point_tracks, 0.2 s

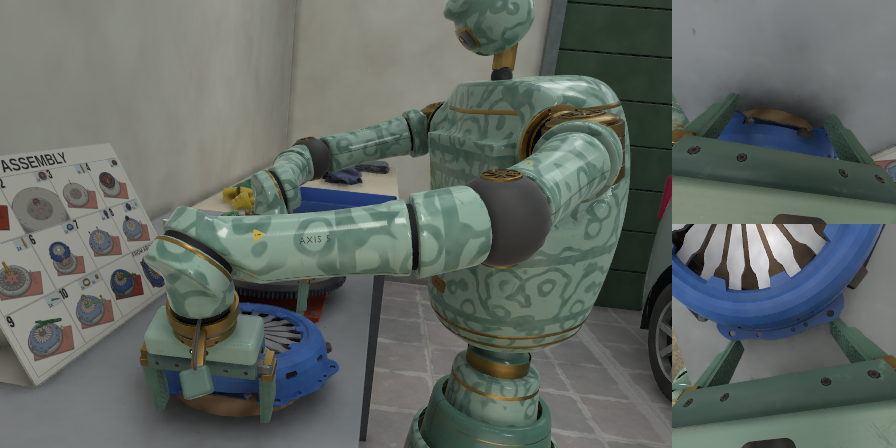R -119 151 855, -9 99 -13, -99 -9 5, 110. L -138 202 603, -5 84 55, -99 -10 6, 110. Base. Camera 386, 9 -97 -23
0: (268.8, 242.8, 0.871)
1: (300.6, 321.0, 0.851)
2: (220.6, 313.1, 0.858)
10: (204.2, 324.0, 0.537)
11: (156.8, 395.0, 0.606)
12: (269.3, 408.7, 0.599)
base: (0.000, 0.000, 0.000)

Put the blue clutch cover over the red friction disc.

0: (270.9, 236.3, 0.862)
1: (301.7, 315.6, 0.836)
2: (220.7, 306.7, 0.845)
10: (205.2, 312.1, 0.546)
11: (160.6, 378.9, 0.621)
12: (270.5, 393.1, 0.612)
